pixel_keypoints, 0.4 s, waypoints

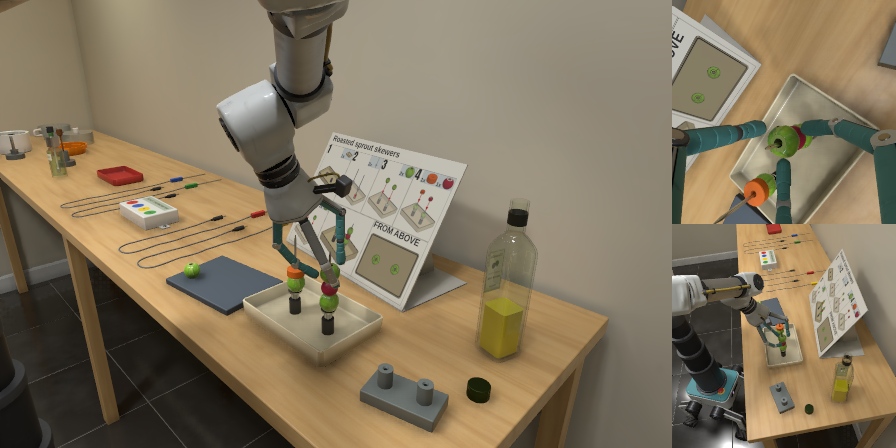R -11 78 765, 32 71 62, -63 65 -43, 41, tips 0 -27 199, 23 13 199, -23 13 199. Camera 474, 0 -93 -36

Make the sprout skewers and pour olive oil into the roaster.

R466479493505538495480579492t500498501i502502500m499501500
